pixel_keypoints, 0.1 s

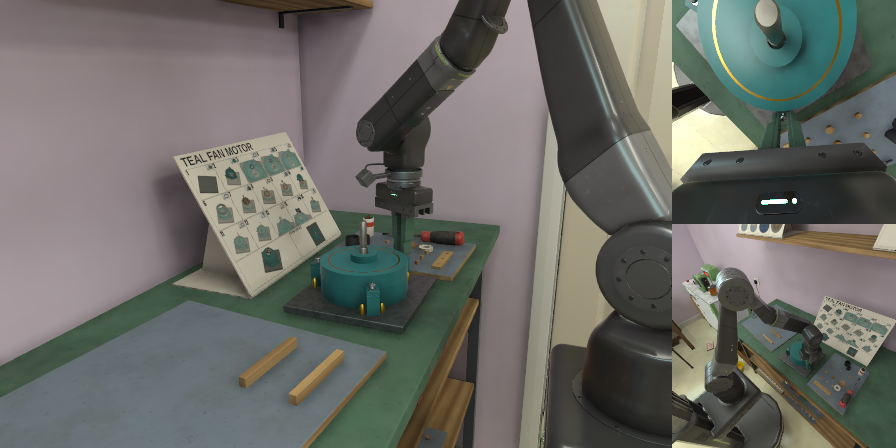R 128 44 984, 2 96 26, -59 -20 78, 10. Base. Camera 403, -3 -96 -28

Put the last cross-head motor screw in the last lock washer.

R566444500568536504562533497 B500500500
